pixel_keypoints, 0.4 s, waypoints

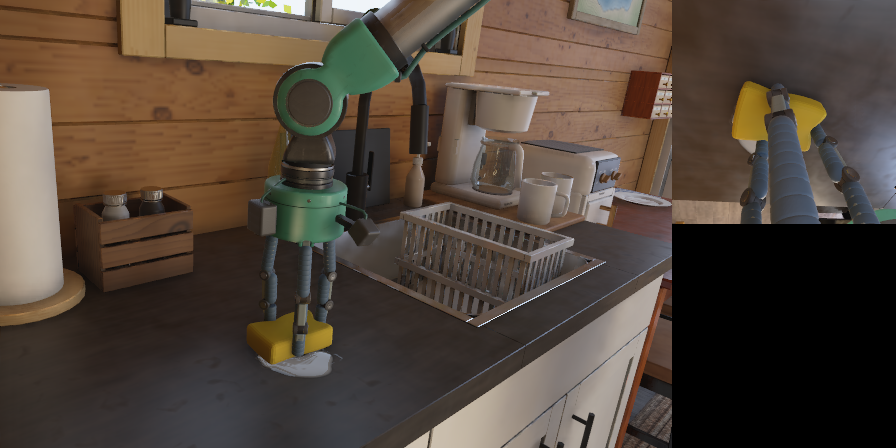R -52 138 710, -9 95 31, -14 -32 94, 61. Camera 524, 8 -95 -30

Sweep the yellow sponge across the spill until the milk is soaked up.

R422548420418711421418661424
